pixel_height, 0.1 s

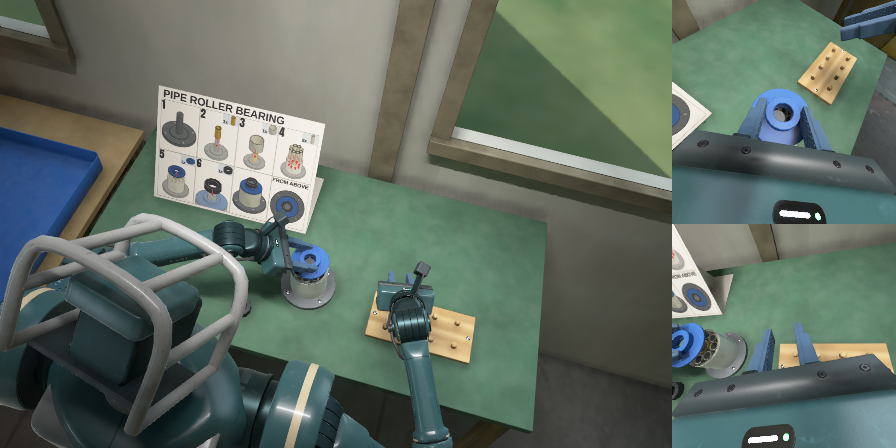R 218 1097 594, 5 60 79, 100 1 -7, 28. L 16 1116 650, 79 60 17, 21 1 -98, 47. Base. Camera 1262, 6 83 55, 100 -7 0

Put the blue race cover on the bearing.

R399277166 L308257145500500500494
